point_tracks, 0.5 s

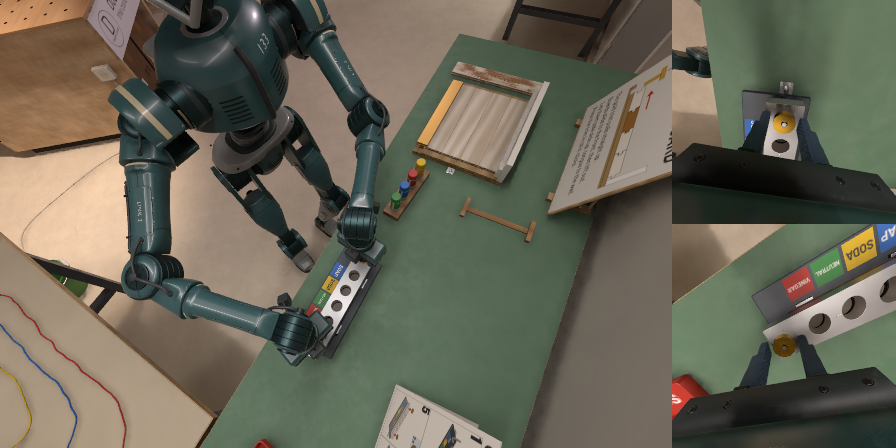R -50 281 729, 13 42 90, 71 -67 21, 38. L 71 86 802, 12 41 90, 79 51 -34, 38. Base. Camera 1663, -13 -42 -90
0: (303.0, 335.9, 0.621)
1: (305.1, 349.6, 0.723)
2: (322.8, 331.3, 0.735)
10: (359.8, 239.1, 0.694)
11: (371.3, 261.9, 0.792)
12: (353.3, 249.8, 0.812)
base: (0.000, 0.000, 0.000)

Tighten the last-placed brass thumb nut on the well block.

0: (303.3, 336.2, 0.622)
1: (305.9, 341.3, 0.731)
2: (322.4, 339.5, 0.728)
10: (359.4, 239.1, 0.694)
11: (364.1, 262.9, 0.793)
12: (360.2, 248.8, 0.811)
